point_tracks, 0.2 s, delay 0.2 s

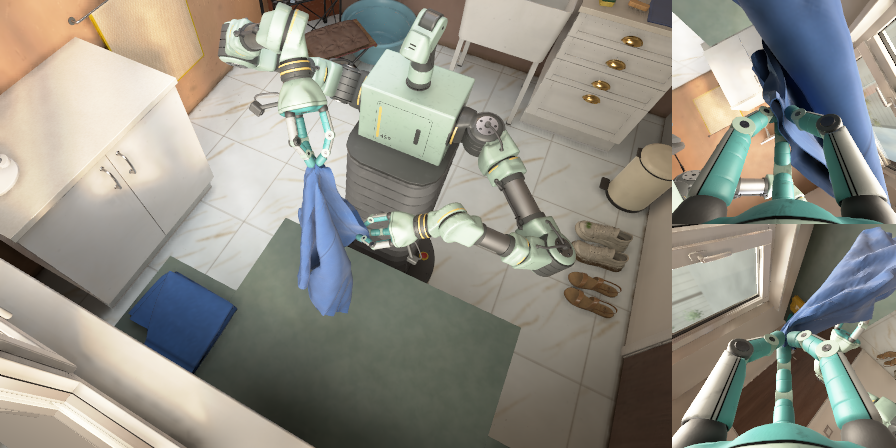R -45 -125 808, 19 96 20, 61 -28 74, 3, tips 0 -6 147, 7 8 148, -9 6 147. L 68 24 1081, -86 12 50, -19 83 -52, 0, tips 0 9 148, 6 -6 149, -4 -6 148. Base. Camera 2183, 0 -49 -87
0: (299.5, 95.2, 0.784)
1: (308.3, 159.4, 0.800)
2: (315.8, 157.5, 0.816)
3: (0.000, -0.006, 0.147)
4: (0.007, 0.008, 0.148)
5: (-0.009, 0.006, 0.147)
10: (404.8, 227.3, 1.021)
11: (360.6, 235.7, 1.076)
12: (361.9, 229.1, 1.086)
13: (0.000, 0.009, 0.148)
14: (0.006, -0.006, 0.149)
15: (-0.004, -0.006, 0.148)
base: (0.000, 0.000, 0.000)

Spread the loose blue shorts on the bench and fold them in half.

0: (289.4, 85.1, 0.783)
1: (293.8, 151.2, 0.789)
2: (312.5, 145.6, 0.836)
3: (0.000, 0.022, 0.125)
4: (-0.028, -0.016, 0.113)
5: (0.027, -0.015, 0.114)
10: (418.6, 222.1, 0.981)
11: (372.1, 241.2, 1.028)
12: (376.3, 219.6, 1.066)
13: (0.000, -0.024, 0.125)
14: (-0.032, 0.018, 0.111)
15: (0.030, 0.018, 0.112)
